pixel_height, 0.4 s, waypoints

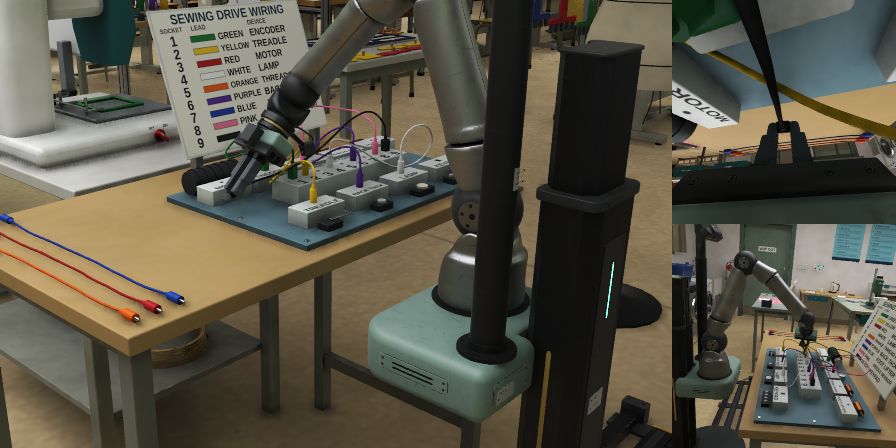R -182 473 1485, -53 74 -40, 61 0 -79, 15. Base. Camera 539, 0 34 94, 100 -1 0

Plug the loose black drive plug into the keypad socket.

R249114198520496475485 B500500500
